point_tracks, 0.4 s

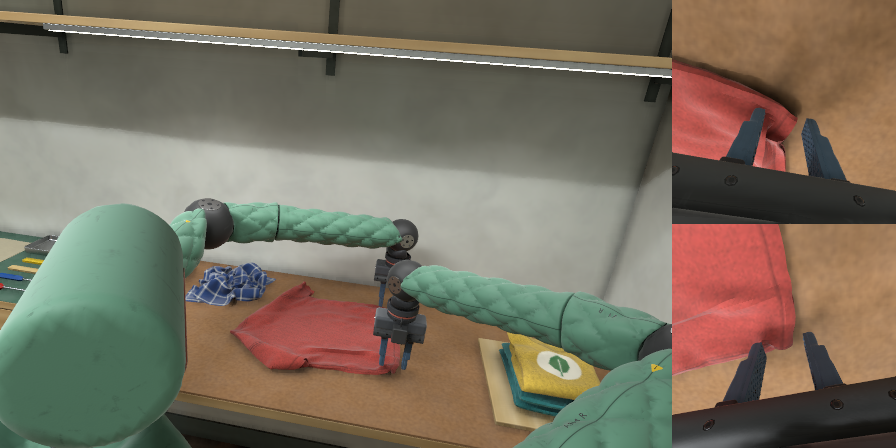R 131 314 1031, -11 93 35, 98 15 -10, 40. L 153 224 1274, -11 93 35, 98 15 -10, 40. Base. Camera 680, 7 -93 -35
0: (400.4, 315.1, 0.989)
1: (379.3, 357.7, 1.034)
2: (405.2, 362.3, 1.028)
10: (395.7, 264.0, 1.231)
11: (399.7, 303.8, 1.271)
12: (378.6, 300.2, 1.277)
base: (0.000, 0.000, 0.000)

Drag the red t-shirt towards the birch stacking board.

0: (399.6, 319.5, 0.993)
1: (378.6, 361.7, 1.038)
2: (404.4, 366.4, 1.033)
10: (395.0, 267.9, 1.236)
11: (399.1, 307.4, 1.275)
12: (378.1, 303.8, 1.281)
